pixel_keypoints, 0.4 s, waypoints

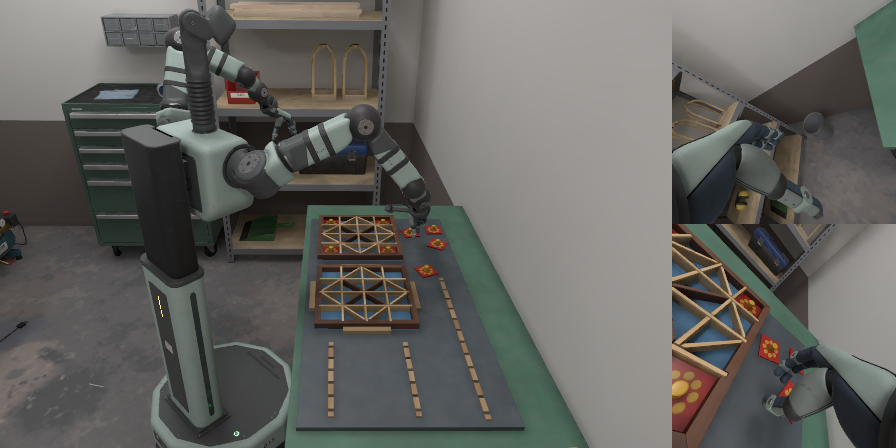R 250 27 1532, 1 87 49, 29 -47 83, 25, tips 13 20 104, 20 58 105, 6 58 105, -8 34 55. L -191 -327 1790, -1 87 48, -70 34 -63, 81, tips 13 10 103, 18 -89 104, 3 -89 105, -11 -90 102. Base. Camera 834, 1 -88 -48

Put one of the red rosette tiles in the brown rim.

R600442569591495567600486564t500500500i500500500m500500500r500500500 L446319500437372500458363500
